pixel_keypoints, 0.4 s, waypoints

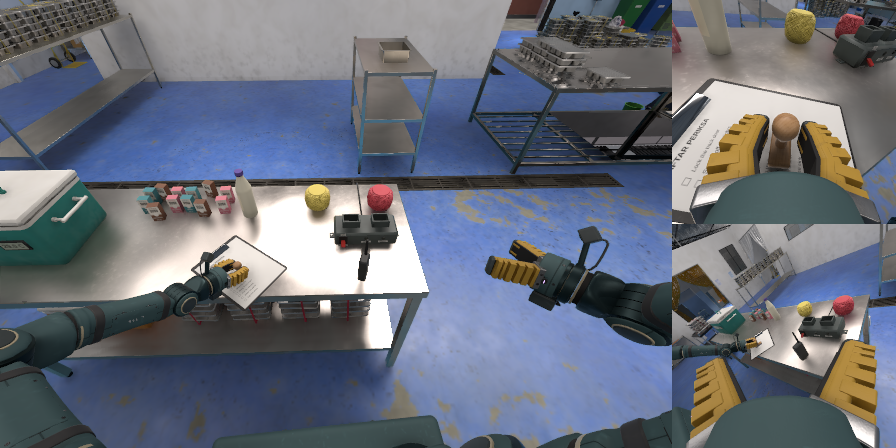R 314 58 528, -66 -37 66, 75 -19 64, 87. L -315 142 882, 46 -27 85, 86 36 -35, 34. Camera 772, 0 -70 -71

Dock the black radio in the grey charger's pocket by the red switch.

R735591510649555509669533508 L367592494407572492392560497
